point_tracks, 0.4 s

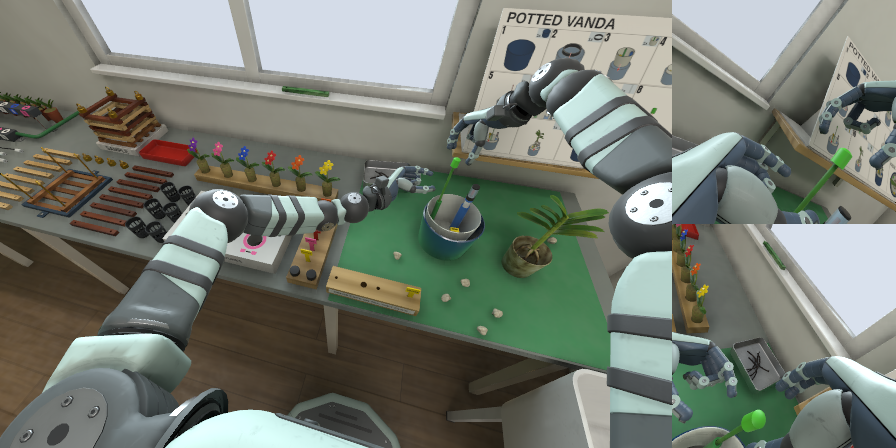R 282 -162 606, -17 72 68, -25 -69 67, 55, tips 13 6 105, 20 72 105, 5 75 105, -8 34 55. L 225 -105 650, 99 9 -7, -11 78 -61, 25, tips 13 -13 104, 13 -65 106, 5 -36 62, -8 -34 55. Base. Head 15 51. Camera 1445, 0 -62 -78
0: (490.0, 95.7, 0.525)
1: (469.9, 159.8, 0.581)
2: (451.1, 142.7, 0.631)
3: (0.013, 0.006, 0.105)
4: (0.020, 0.072, 0.105)
5: (0.005, 0.075, 0.105)
6: (-0.008, 0.034, 0.055)
10: (378.3, 175.9, 0.658)
11: (429.1, 186.1, 0.636)
12: (427.3, 173.4, 0.664)
13: (0.013, -0.013, 0.104)
14: (0.013, -0.065, 0.106)
15: (0.005, -0.036, 0.062)
16: (-0.008, -0.034, 0.055)
base: (0.000, 0.000, 0.000)
head: (0.255, 0.895)

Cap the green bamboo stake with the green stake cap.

0: (486.4, 102.3, 0.533)
1: (464.4, 162.6, 0.595)
2: (450.6, 149.7, 0.633)
3: (0.013, 0.015, 0.105)
4: (0.020, 0.061, 0.105)
5: (0.005, 0.063, 0.105)
6: (-0.008, 0.033, 0.056)
10: (378.3, 175.9, 0.659)
11: (429.1, 186.2, 0.636)
12: (427.2, 173.3, 0.664)
